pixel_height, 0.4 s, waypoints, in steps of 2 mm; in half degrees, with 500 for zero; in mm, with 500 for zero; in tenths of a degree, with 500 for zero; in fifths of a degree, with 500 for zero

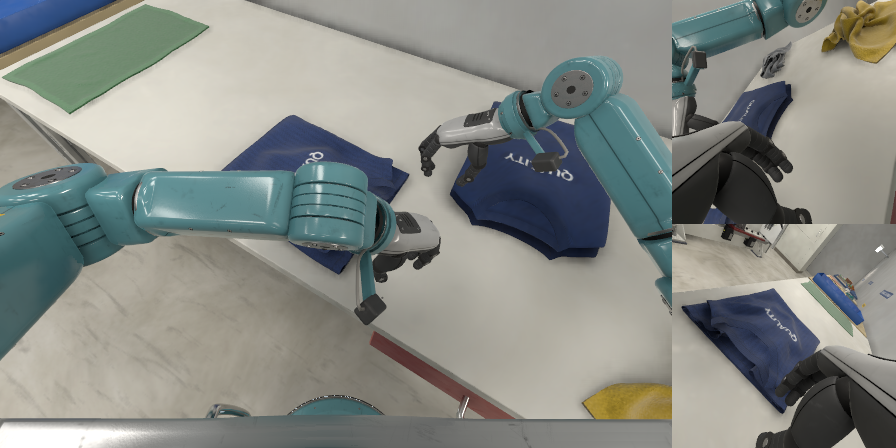R 194 429 381, 0 100 0, -88 0 48, 43, tips 15 18 124, 21 76 126, 4 76 126. L 94 428 199, 0 100 0, -89 0 -46, 42, tips 15 -18 124, 21 -75 126, 4 -76 126. Base. Head 0 57. Camera 1329, 0 84 54, 100 0 0

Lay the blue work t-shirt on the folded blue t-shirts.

R430164450500500500502t500499500i500501500m500500500 L381255450501467500503t500501500i499499500m500499500 B500500500
